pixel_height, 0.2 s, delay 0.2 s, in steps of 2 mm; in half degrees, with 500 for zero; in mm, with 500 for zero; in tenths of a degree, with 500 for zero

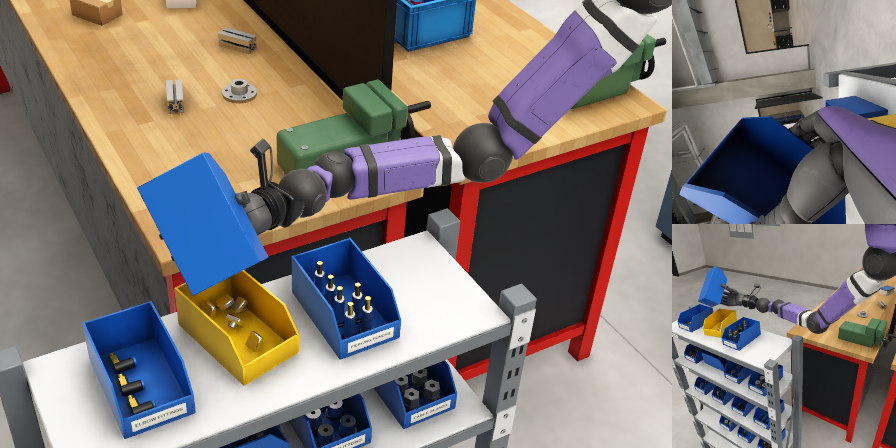R -165 826 1041, -11 -62 -78, -87 44 -22, 93, tips 15 -10 122, 21 105 118, 4 100 123, -13 104 119, -28 103 97. Base. Camera 2246, 1 62 78, 100 -2 0

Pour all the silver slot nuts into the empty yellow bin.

R184220712525516514489t499530500i499473505m501488501r500493502l500500500
